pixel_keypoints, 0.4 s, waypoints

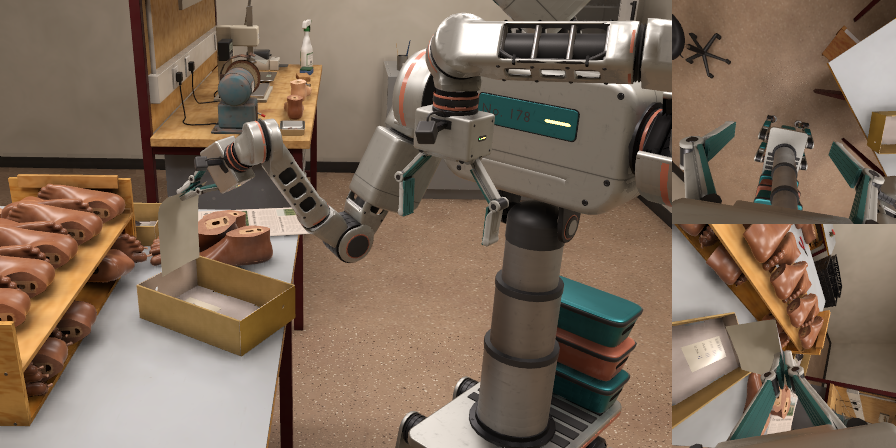R -330 -71 1596, -70 36 62, -47 -88 -3, 1. L 164 7 1080, -2 93 37, -70 -28 66, 144. Camera 835, 1 -93 -38

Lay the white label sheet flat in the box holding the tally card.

R384484525356521524352514524 L614390500
